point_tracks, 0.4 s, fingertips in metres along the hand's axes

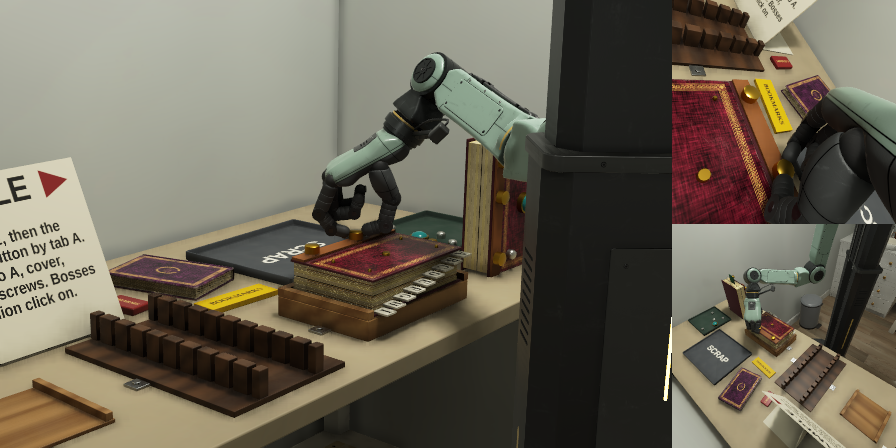R 28 21 1664, -1 97 26, -100 0 -2, 5, tips 22 38 127, 24 73 130, 8 52 85, -13 48 75. Base. Camera 535, 1 -97 -26
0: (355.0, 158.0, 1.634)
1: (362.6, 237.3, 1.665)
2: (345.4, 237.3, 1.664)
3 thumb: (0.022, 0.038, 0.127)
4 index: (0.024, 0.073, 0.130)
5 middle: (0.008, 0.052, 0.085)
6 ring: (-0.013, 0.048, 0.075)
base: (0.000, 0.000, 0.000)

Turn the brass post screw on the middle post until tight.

0: (356.9, 157.5, 1.634)
1: (361.5, 237.8, 1.659)
2: (349.8, 235.9, 1.669)
3 thumb: (0.023, 0.045, 0.126)
4 index: (0.025, 0.065, 0.127)
5 middle: (0.008, 0.052, 0.078)
6 ring: (-0.013, 0.049, 0.071)
